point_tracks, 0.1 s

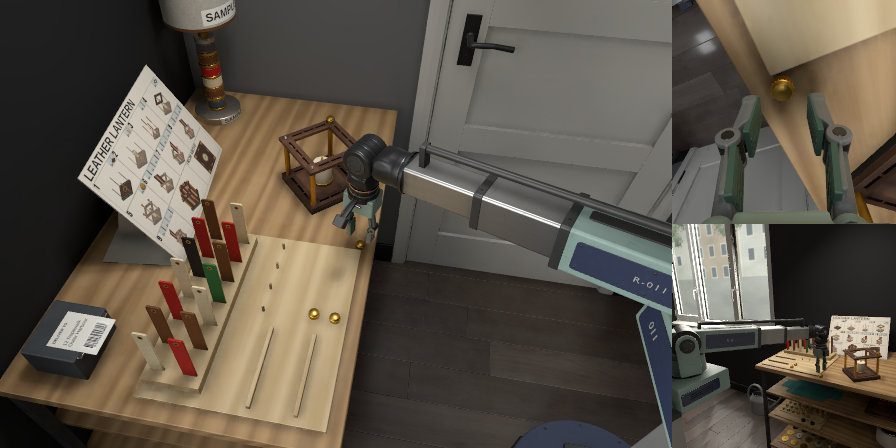R 57 20 1159, -1 67 74, -86 -38 33, 38. Base. Camera 917, 1 -68 -74
0: (362.2, 194.9, 1.070)
1: (370.8, 236.6, 1.149)
2: (348.8, 227.0, 1.168)
base: (0.000, 0.000, 0.000)

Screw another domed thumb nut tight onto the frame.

0: (362.2, 196.2, 1.073)
1: (370.7, 237.7, 1.152)
2: (348.8, 228.2, 1.171)
